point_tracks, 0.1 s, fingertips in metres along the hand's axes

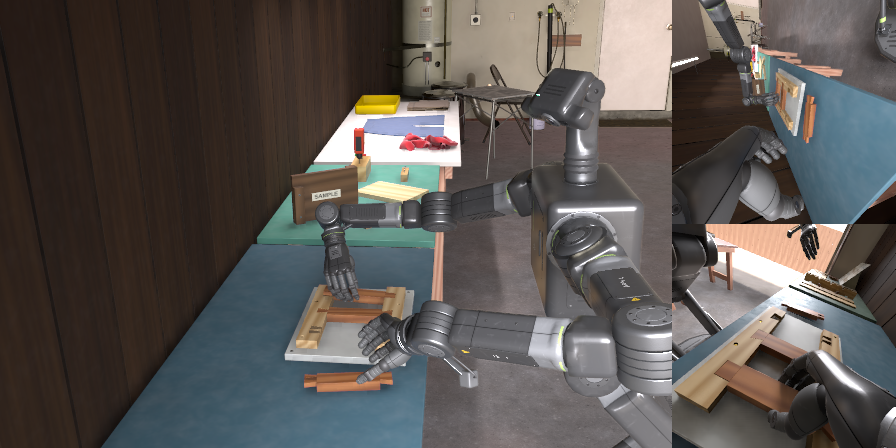R 51 183 1848, 36 90 27, -12 33 -94, 36, tips 16 20 124, 21 71 125, 4 71 126, -13 70 121, -28 69 109. L 58 253 1220, -69 59 41, -26 33 -91, 62, tips 15 -8 125, 21 -85 125, 4 -86 126, -12 -85 122, -28 -87 109. Base. Camera 842, -4 -94 -34
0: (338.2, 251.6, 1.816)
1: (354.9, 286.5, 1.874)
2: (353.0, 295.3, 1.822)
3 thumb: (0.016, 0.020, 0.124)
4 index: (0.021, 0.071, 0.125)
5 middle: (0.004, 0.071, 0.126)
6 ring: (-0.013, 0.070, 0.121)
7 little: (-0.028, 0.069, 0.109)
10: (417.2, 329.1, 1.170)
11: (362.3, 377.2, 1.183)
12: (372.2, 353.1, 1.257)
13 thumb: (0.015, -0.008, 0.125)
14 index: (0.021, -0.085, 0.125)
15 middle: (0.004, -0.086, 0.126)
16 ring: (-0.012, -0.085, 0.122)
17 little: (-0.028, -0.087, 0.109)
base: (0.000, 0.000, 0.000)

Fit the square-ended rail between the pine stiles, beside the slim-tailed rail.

0: (337.8, 252.4, 1.814)
1: (354.2, 288.5, 1.865)
2: (352.9, 294.9, 1.827)
3 thumb: (0.016, 0.051, 0.115)
4 index: (0.020, 0.056, 0.121)
5 middle: (0.005, 0.063, 0.123)
6 ring: (-0.012, 0.067, 0.121)
7 little: (-0.027, 0.068, 0.109)
10: (417.1, 329.2, 1.171)
11: (362.3, 377.1, 1.183)
12: (372.1, 353.2, 1.257)
14 index: (0.021, -0.086, 0.125)
15 middle: (0.004, -0.086, 0.125)
